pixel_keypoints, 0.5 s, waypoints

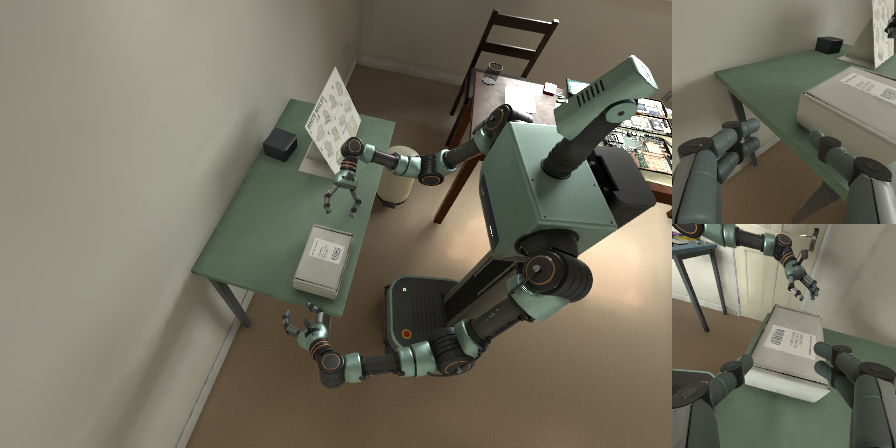R 16 -45 1149, -18 98 -8, -96 -19 -20, 67, tips 0 -43 145, 12 40 147, -12 42 147. L -119 279 1025, -46 -45 76, 87 -39 30, 52, tips 0 35 145, 12 -34 146, -12 -34 147. Base. Camera 1906, 5 -53 -84

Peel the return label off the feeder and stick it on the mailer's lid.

done
